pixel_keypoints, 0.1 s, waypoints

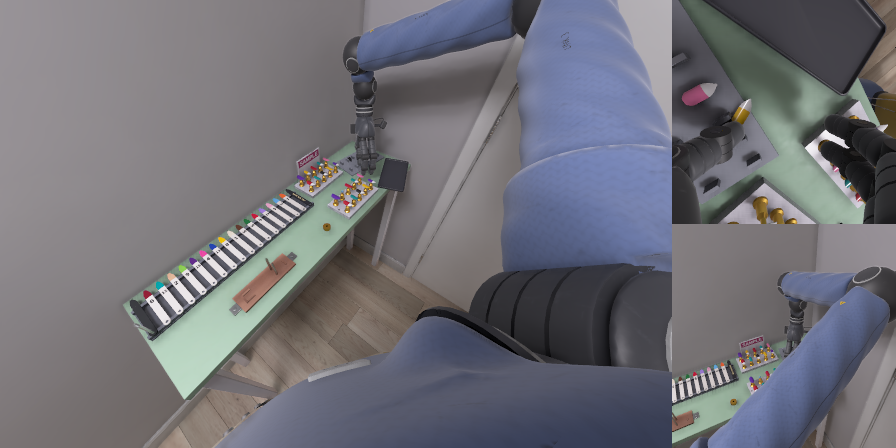R 108 -232 882, 5 83 56, 17 54 -82, 80, tips 0 -52 177, 15 51 178, -15 51 178. Base. Camera 573, 0 -64 -77

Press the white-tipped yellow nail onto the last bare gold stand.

R528364500524407495530417505t500501500i500500500m500500500 B500500500
